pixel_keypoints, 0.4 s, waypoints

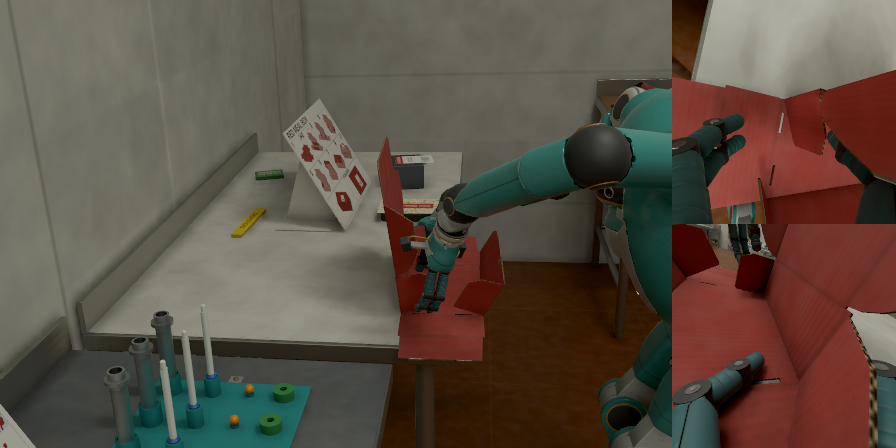R 188 80 1827, -46 57 -68, -88 -40 25, 45, tips 0 -28 144, 12 37 147, -12 31 146. L 170 123 1554, -23 68 70, -2 -72 69, 84, tips 0 53 145, 12 -48 147, -12 -48 147. Base. Camera 1548, -5 -93 -35

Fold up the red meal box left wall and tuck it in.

R599512502594568503566549504t500495501i500495500m500501500 L618553446591572451618634467t500496500i500500500 B500500500
